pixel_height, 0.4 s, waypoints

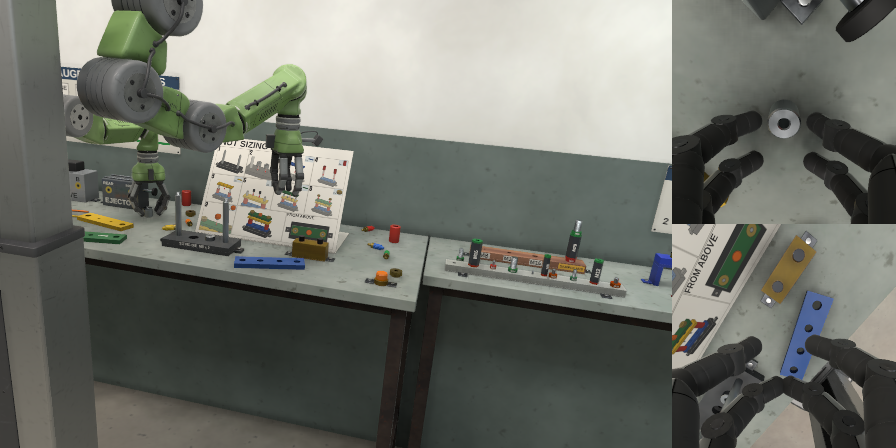R -105 313 1277, 0 100 0, 41 0 -91, 33, tips 18 -24 146, 18 24 146, -18 4 146, -18 -7 146. L -535 473 1539, 0 100 -1, 88 0 48, 34, tips 18 25 147, 18 -25 146, -18 -25 147, -18 25 147. Base. Camera 499, 2 30 96, 100 -7 0

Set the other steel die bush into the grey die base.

R284188187500500500501t500500500i500500500m500486493r500513493 L149209026500500500492t500495500i500505500m500506500r500494500 B500500500
